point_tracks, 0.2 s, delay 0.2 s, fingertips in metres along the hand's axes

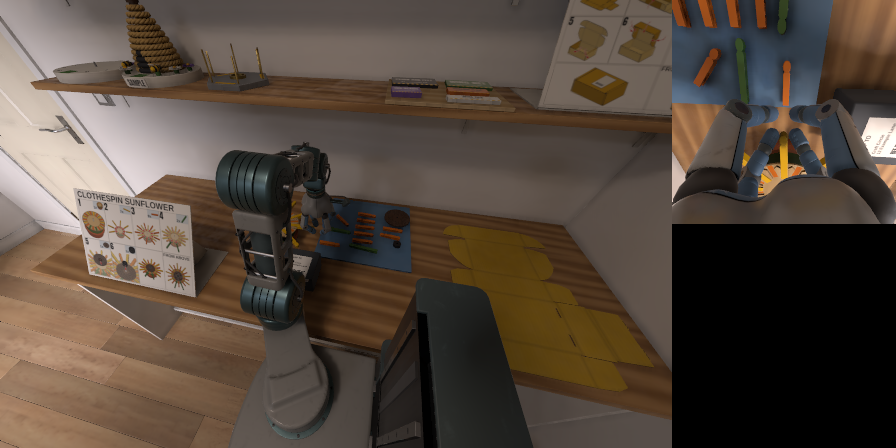R -61 12 818, 1 68 73, -83 41 -38, 28, tips 0 -23 158, 23 0 158, 0 23 157, -23 0 158. Base. Head -78 44. Camera 676, 0 -72 -69
0: (315.9, 201.4, 0.731)
1: (323.7, 223.5, 0.827)
2: (312.6, 228.9, 0.809)
3 thumb: (0.000, -0.023, 0.158)
4 index: (0.023, 0.000, 0.158)
5 middle: (0.000, 0.023, 0.157)
6 ring: (-0.023, 0.000, 0.158)
base: (0.000, 0.000, 0.000)
head: (-1.361, 0.767)

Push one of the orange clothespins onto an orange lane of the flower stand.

0: (330.3, 212.0, 0.759)
1: (336.1, 233.5, 0.852)
2: (325.3, 238.6, 0.833)
3 thumb: (0.000, -0.024, 0.158)
head: (-1.360, 0.767)
